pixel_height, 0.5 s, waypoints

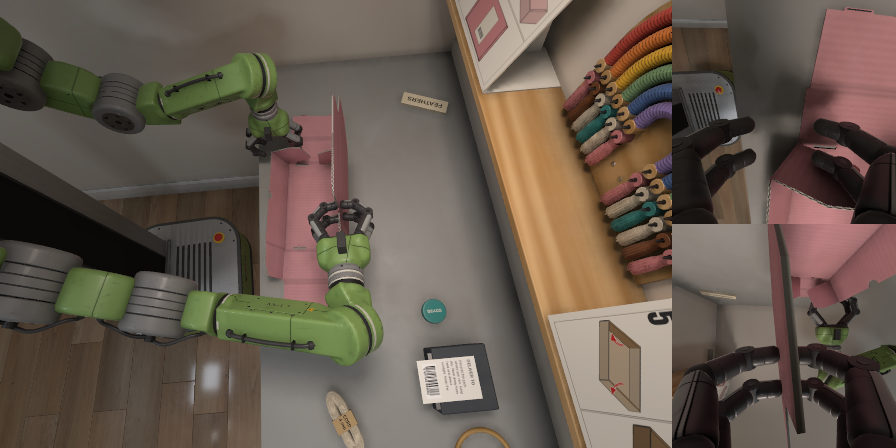R -8 603 260, -7 33 94, -99 6 -9, 0, tips 18 -10 128, 18 6 125, -18 7 127, -18 -9 126. L -172 759 495, 0 100 0, 100 0 7, 55, tips 19 35 135, 18 -36 136, -18 -36 136, -18 37 136. Base. Camera 799, -2 94 35, 100 2 0

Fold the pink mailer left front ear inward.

R338206191500500501500t501507496i501487489m501488493r501513493 L276143060500500500491t500496495i500505494m500505494r500494494 B500500500
